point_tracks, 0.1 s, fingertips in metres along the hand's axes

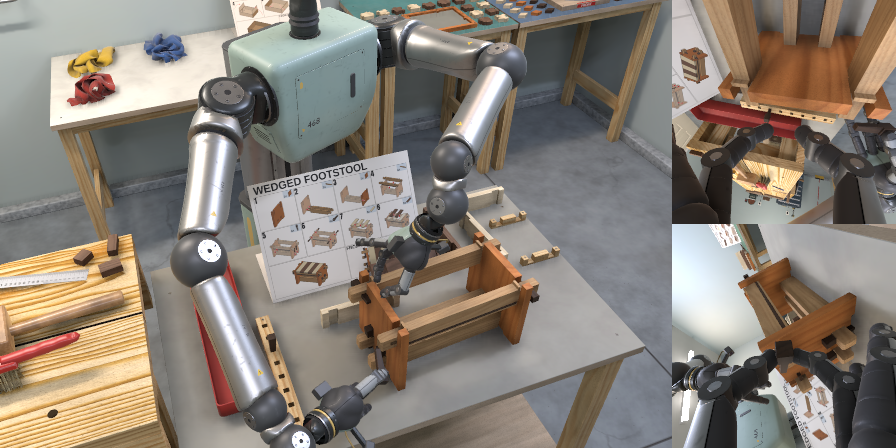R 81 297 1175, 65 -32 68, -38 64 67, 10, tips 0 -14 144, 23 88 141, 0 14 145, -23 77 146. L 96 122 1257, -47 68 56, 31 72 -62, 21, tips 0 20 145, 23 -102 129, 0 -18 147, -23 -102 129. Base. Camera 1995, -3 -76 -65
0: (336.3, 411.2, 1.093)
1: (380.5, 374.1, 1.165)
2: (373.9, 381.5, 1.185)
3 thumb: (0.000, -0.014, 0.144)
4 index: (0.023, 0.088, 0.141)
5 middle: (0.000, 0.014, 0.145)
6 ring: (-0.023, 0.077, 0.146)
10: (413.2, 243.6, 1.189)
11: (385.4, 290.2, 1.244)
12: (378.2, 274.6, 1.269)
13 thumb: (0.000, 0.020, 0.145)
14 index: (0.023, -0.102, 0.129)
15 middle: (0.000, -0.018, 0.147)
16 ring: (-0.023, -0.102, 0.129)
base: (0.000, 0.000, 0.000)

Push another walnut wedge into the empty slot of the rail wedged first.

0: (351.1, 409.8, 1.098)
1: (389.3, 370.2, 1.175)
2: (387.2, 377.1, 1.187)
3 thumb: (0.000, 0.013, 0.128)
5 middle: (0.000, -0.027, 0.118)
6 ring: (-0.023, 0.076, 0.146)
10: (413.2, 243.5, 1.189)
11: (385.3, 290.2, 1.244)
12: (378.1, 274.5, 1.269)
15 middle: (0.000, -0.019, 0.147)
16 ring: (-0.023, -0.103, 0.130)
